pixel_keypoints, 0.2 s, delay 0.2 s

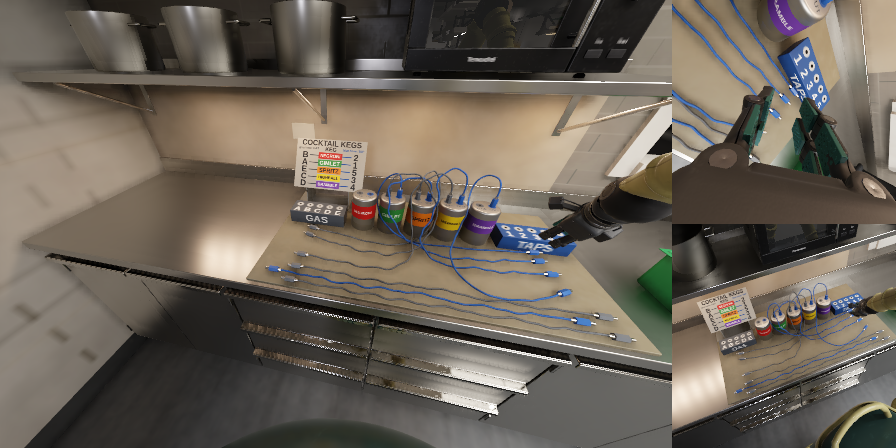R 601 26 604, 29 31 91, 79 -61 -5, 36. Base. Camera 603, 0 -80 -60

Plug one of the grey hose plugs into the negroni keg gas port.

R782499488738543464749522489 B500500500
